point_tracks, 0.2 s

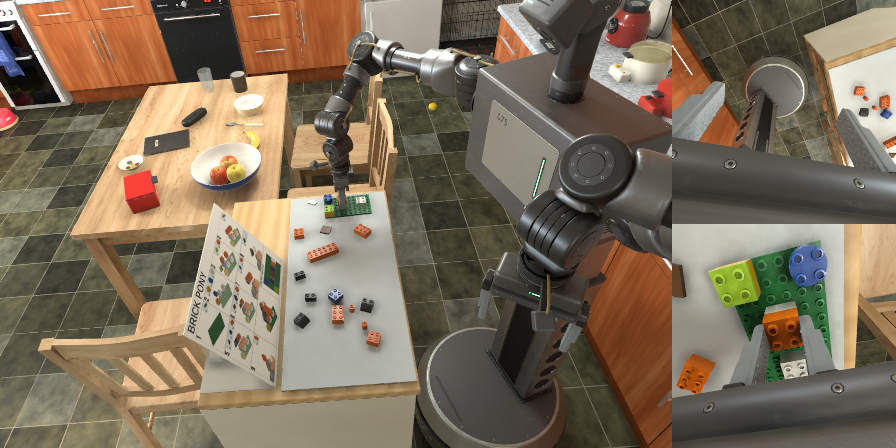R 20 -90 1564, 7 71 70, -8 -70 71, 30. L 284 154 697, 8 71 70, -85 -31 42, 110. Base. Camera 1078, -8 -71 -69
0: (338.7, 168.6, 1.480)
1: (341.6, 201.6, 1.546)
2: (340.3, 191.8, 1.582)
10: (540.9, 274.1, 0.613)
11: (480.3, 307.8, 0.724)
12: (568.3, 342.4, 0.670)
base: (0.000, 0.000, 0.000)

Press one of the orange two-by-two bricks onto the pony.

0: (338.7, 168.8, 1.482)
1: (341.9, 202.8, 1.544)
2: (340.3, 191.0, 1.588)
10: (538.6, 273.4, 0.614)
11: (478.5, 307.2, 0.724)
12: (566.3, 341.7, 0.670)
